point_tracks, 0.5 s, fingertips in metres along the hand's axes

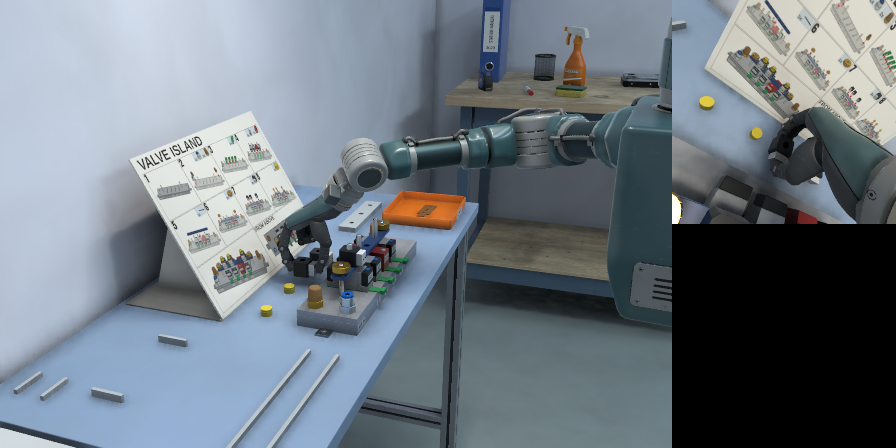R -55 74 1318, 0 94 34, -93 -12 33, 37, tips 15 21 124, 24 73 125, 6 73 125, -10 41 58, -21 40 53. Base. Camera 556, -1 -94 -34
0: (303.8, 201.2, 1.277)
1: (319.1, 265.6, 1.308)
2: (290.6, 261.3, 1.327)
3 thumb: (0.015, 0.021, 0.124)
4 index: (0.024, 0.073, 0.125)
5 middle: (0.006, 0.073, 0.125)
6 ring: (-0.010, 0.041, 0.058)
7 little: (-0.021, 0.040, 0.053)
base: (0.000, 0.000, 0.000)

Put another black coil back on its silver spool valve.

0: (329.7, 147.7, 1.225)
1: (341.1, 215.6, 1.259)
2: (319.0, 212.9, 1.273)
3 thumb: (0.016, 0.032, 0.122)
4 index: (0.023, 0.066, 0.124)
5 middle: (0.006, 0.068, 0.124)
6 ring: (-0.011, 0.042, 0.056)
7 little: (-0.021, 0.041, 0.051)
